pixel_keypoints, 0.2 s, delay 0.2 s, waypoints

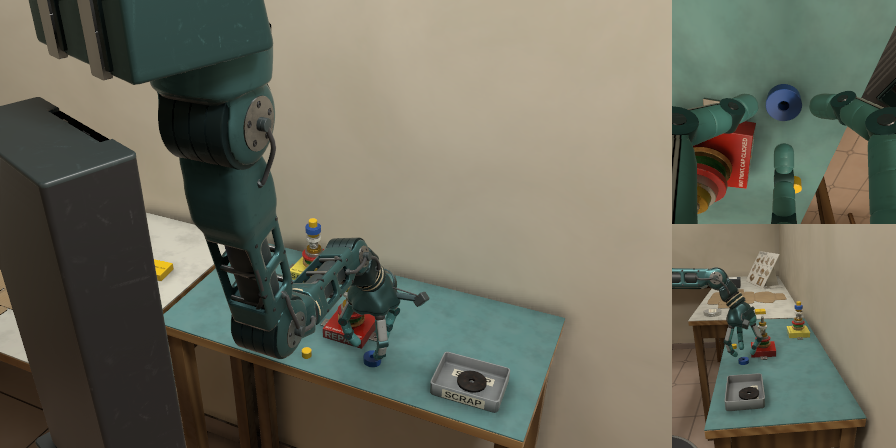R 72 232 1396, 1 87 50, -71 36 -61, 48, tips 0 -32 152, 28 16 152, -28 16 153. Base. Camera 949, -2 -87 -50

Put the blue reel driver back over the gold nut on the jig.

R536607503548667505523694502i500500500m500499500 B500500500
